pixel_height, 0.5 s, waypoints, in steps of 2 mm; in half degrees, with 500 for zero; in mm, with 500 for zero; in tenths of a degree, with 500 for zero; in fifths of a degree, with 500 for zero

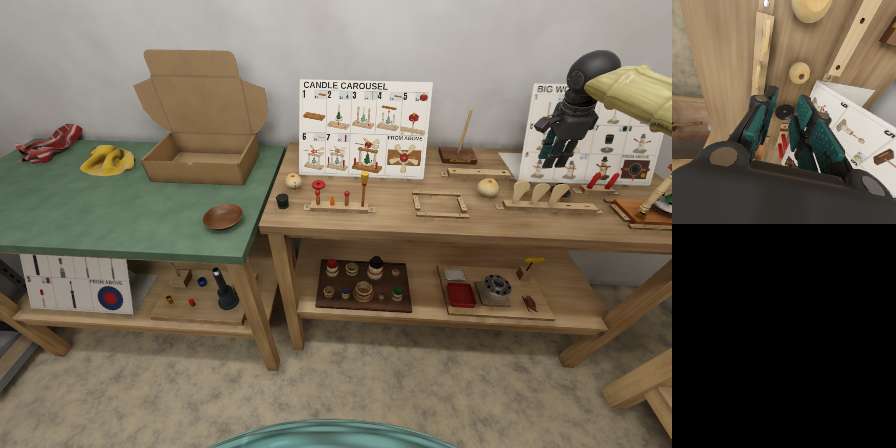R 588 417 716, 21 96 17, 12 -20 97, 26. Base. Head 3 43. Camera 1393, 0 68 73, 100 0 0

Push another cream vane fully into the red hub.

R573175469479491523500 B500500500
